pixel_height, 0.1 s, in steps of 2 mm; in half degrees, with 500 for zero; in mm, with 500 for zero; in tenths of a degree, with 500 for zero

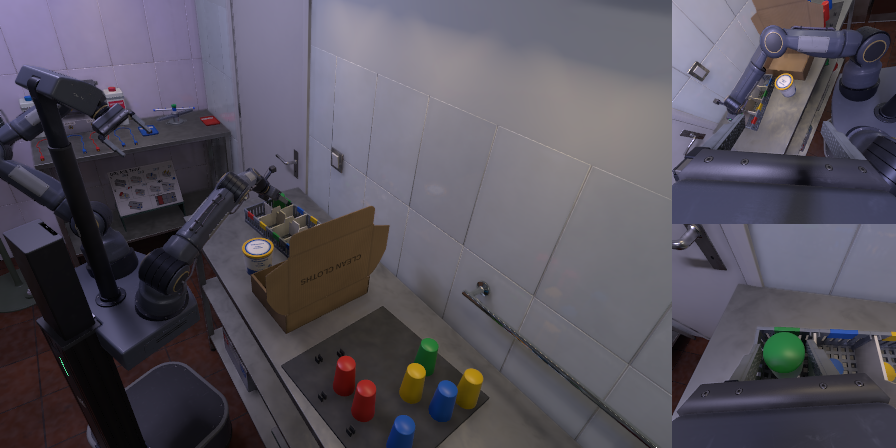R -198 989 1621, 46 71 53, 76 0 -65, 64. L -642 612 1322, 74 66 -15, -51 40 -76, 110. Base. Camera 1982, 3 57 82, 100 -6 0

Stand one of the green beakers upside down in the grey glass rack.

R279197496500500500499 L134140685500500500500 B500500500
